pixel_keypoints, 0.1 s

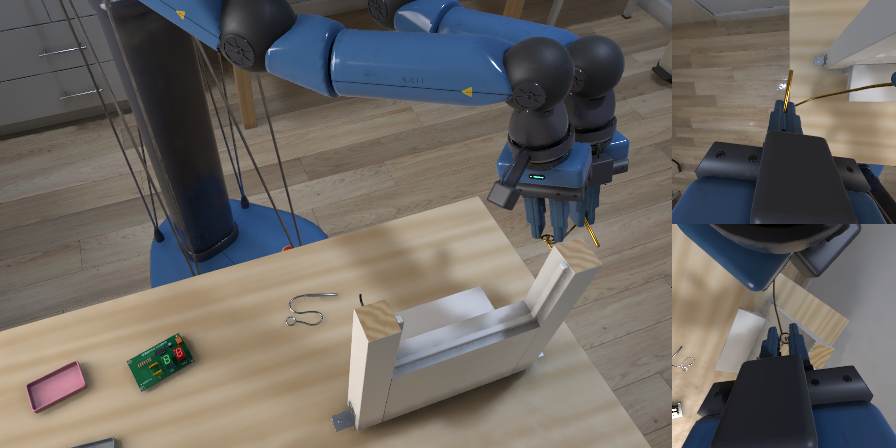R 274 3 704, 32 69 64, 82 14 -56, 16. L 357 -14 795, 22 79 57, -97 23 6, 4. Base. Camera 832, 1 -62 -79

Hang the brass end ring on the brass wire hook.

R703400507697504504721509509 L747376500737485500749481500
